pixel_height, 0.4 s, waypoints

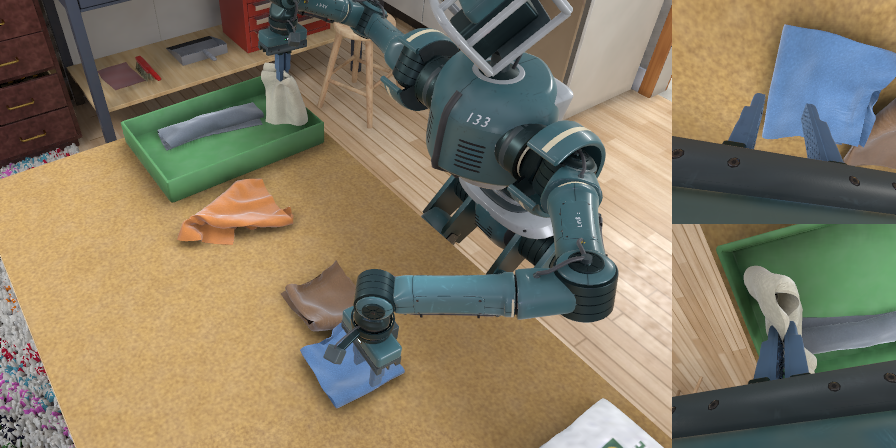R -130 819 1410, -6 100 -5, -82 -8 -57, 4. L 61 939 624, -1 100 3, -51 -4 86, 40. Base. Camera 999, 0 69 73, 100 -1 0

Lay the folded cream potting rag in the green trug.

R280087145504500493499 L366367061 B500500500
